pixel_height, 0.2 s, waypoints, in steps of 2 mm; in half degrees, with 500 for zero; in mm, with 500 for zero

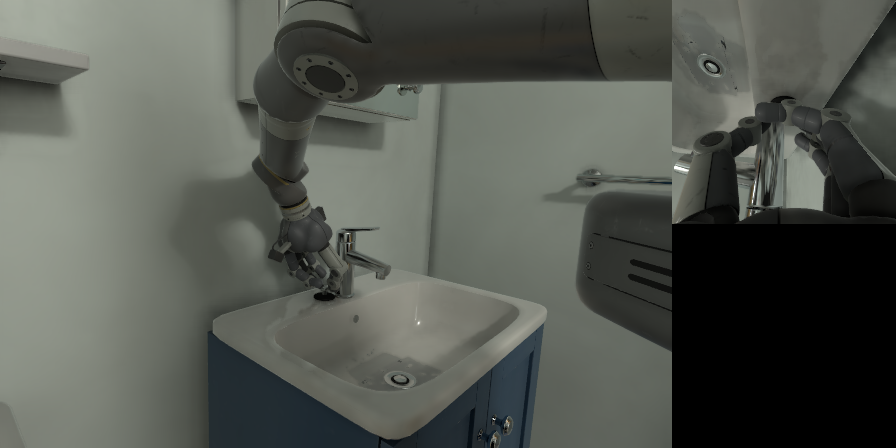R -21 250 838, 29 88 37, -79 0 62, 34, tips 0 -30 176, 30 -20 145, 0 28 178, -30 28 178. Camera 1132, 1 15 99, 100 -4 0

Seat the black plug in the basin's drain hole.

R322282438500500500501t500500500i500499497m500500500r500500500
